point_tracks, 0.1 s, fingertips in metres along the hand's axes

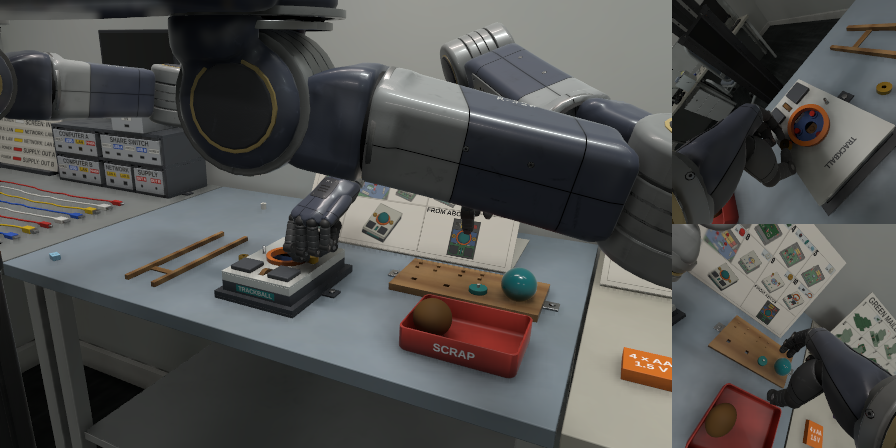R 193 -12 758, 0 95 32, 47 -28 84, 63, tips 15 8 124, 24 85 125, 7 86 126, -10 40 66, -21 40 59. L -36 60 868, -1 95 31, 72 -21 66, 7, tips 18 -30 106, 18 -60 107, 7 -44 74, -10 -40 66, -22 -40 59. Base. Camera 382, 0 -95 -32
0: (482.6, 127.4, 0.720)
1: (466.7, 222.7, 0.723)
2: (482.1, 206.9, 0.793)
3 thumb: (0.015, 0.008, 0.124)
4 index: (0.024, 0.085, 0.125)
5 middle: (0.007, 0.086, 0.126)
6 ring: (-0.010, 0.040, 0.066)
7 little: (-0.021, 0.040, 0.059)
10: (311.8, 187.4, 0.831)
11: (318.5, 258.8, 0.877)
12: (305.7, 263.1, 0.859)
13 thumb: (0.018, -0.030, 0.106)
14 index: (0.018, -0.060, 0.107)
15 middle: (0.007, -0.044, 0.074)
16 ring: (-0.010, -0.040, 0.066)
17 little: (-0.022, -0.040, 0.059)
base: (0.000, 0.000, 0.000)

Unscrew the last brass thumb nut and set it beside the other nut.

0: (482.7, 127.5, 0.720)
1: (466.9, 222.8, 0.724)
2: (482.3, 206.9, 0.793)
7 little: (-0.022, 0.039, 0.059)
10: (312.0, 187.8, 0.832)
11: (317.9, 259.2, 0.877)
12: (306.9, 263.0, 0.862)
13 thumb: (0.018, -0.033, 0.105)
14 index: (0.018, -0.058, 0.106)
15 middle: (0.007, -0.044, 0.071)
16 ring: (-0.010, -0.040, 0.063)
17 little: (-0.021, -0.040, 0.057)
